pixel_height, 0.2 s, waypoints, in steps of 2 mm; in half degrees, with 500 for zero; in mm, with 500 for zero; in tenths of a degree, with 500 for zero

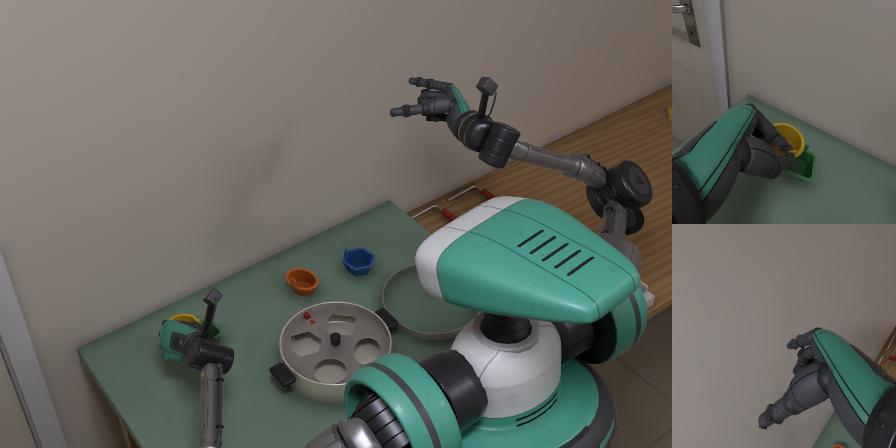R 111 922 1444, -94 8 33, 34 3 94, 72, tips 15 -12 123, 15 106 124, 6 44 75, -10 40 66, -21 39 60. L -309 1339 1264, 17 64 75, 98 0 -22, 0, tips 15 -36 124, 17 -50 125, 6 -45 63, -10 -42 57, -22 -42 51. Base. Camera 2286, -1 65 76, 100 2 0

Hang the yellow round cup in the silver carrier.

R405095682500500500499t500500500i500500500m500499500r500500500l500500500 L199324476500519500501t502488496i501506497m500500500r500500500l501501500 B500500500
